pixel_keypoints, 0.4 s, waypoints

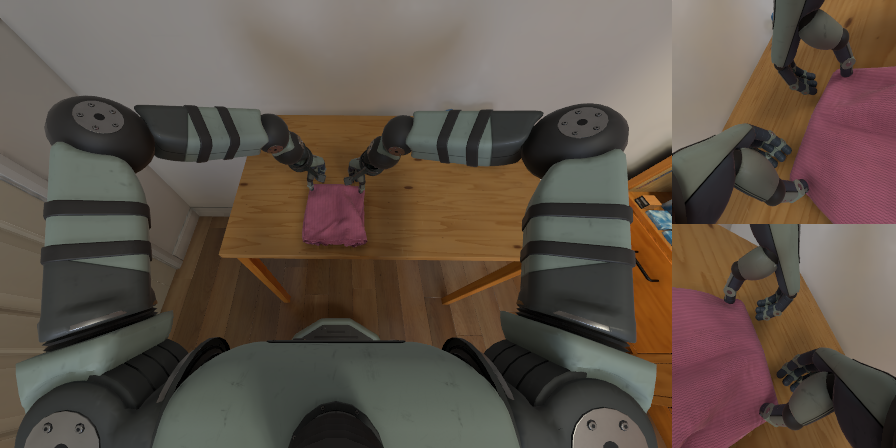R 63 -118 672, 4 59 81, -36 -75 56, 36, tips 12 15 104, 18 64 105, 3 64 105, -11 64 102. L -61 -126 680, -5 59 81, -43 72 -55, 36, tips 12 -15 104, 18 -64 105, 4 -63 105, -11 -64 103. Base. Head 0 60. Camera 563, 0 -49 -87

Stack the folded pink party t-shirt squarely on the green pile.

R523395519524451520517436512t500501500i500500500m500500500r500499500 L479392517475451512485431518t500500500i500500500m500500500r500500500 B500500500
